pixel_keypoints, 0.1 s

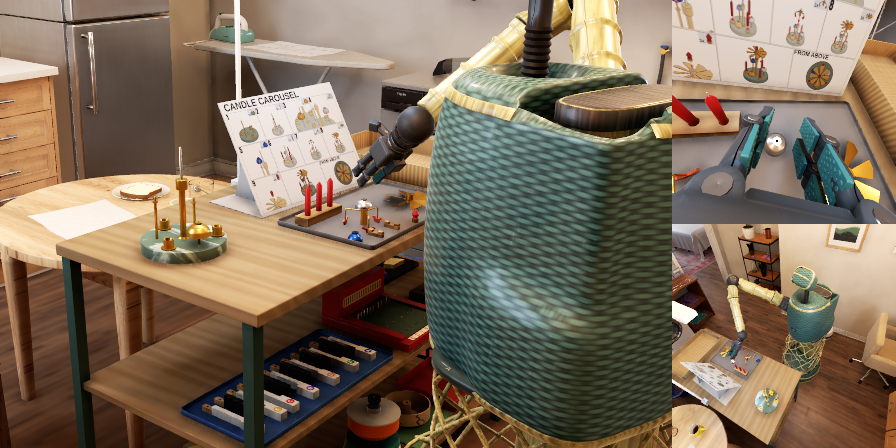R 81 -125 2201, -44 44 78, 81 -17 55, 37. Base. Camera 708, 2 -94 -33

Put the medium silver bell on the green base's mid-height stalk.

R552396504522433505537430503 B500500500
